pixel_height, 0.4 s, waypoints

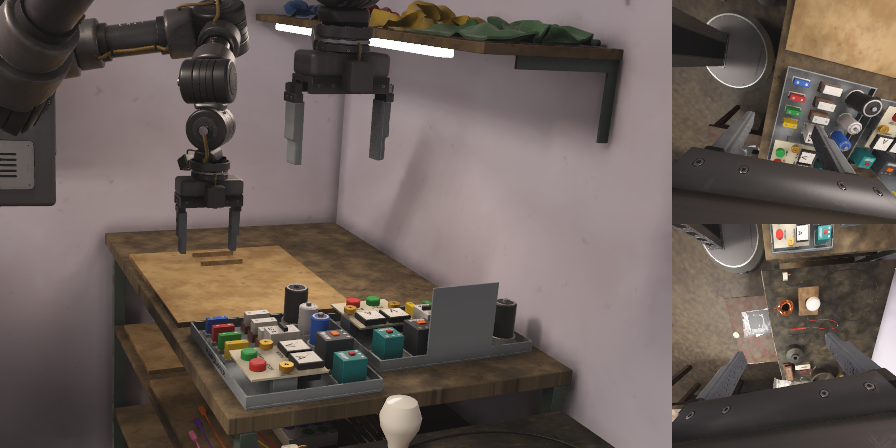R 13 180 1054, 0 100 0, 84 0 54, 110. L -199 432 1473, 0 100 0, 91 0 41, 80. Camera 628, 2 25 97, 100 -7 0

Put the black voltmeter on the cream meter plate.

done
